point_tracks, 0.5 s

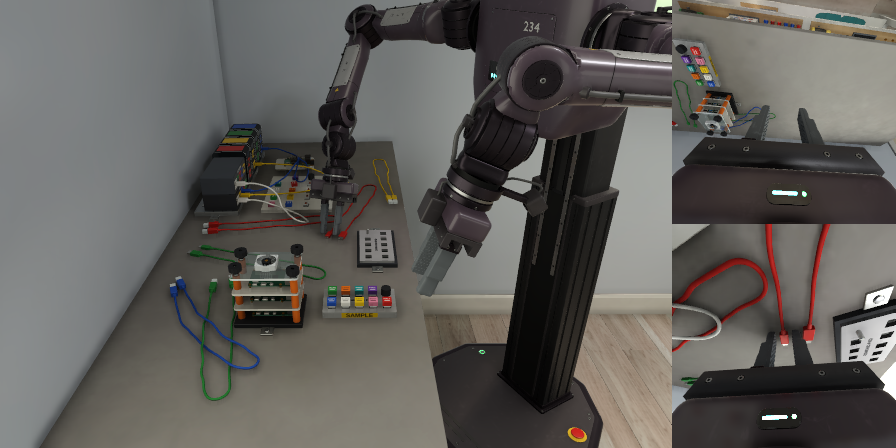R -15 13 1307, -11 99 9, 94 13 -31, 23. L 118 69 697, -35 83 44, 0 46 -89, 40. Base. Camera 640, -3 -88 -47
0: (334.1, 180.5, 1.297)
1: (320.9, 227.2, 1.314)
2: (336.9, 229.5, 1.301)
10: (464.5, 198.0, 0.645)
11: (426.7, 287.3, 0.671)
12: (420.1, 262.4, 0.724)
base: (0.000, 0.000, 0.000)

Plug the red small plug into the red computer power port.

0: (334.1, 181.0, 1.297)
1: (325.2, 228.3, 1.312)
2: (332.7, 229.4, 1.305)
10: (464.0, 198.1, 0.645)
11: (426.2, 287.4, 0.671)
12: (419.7, 262.4, 0.724)
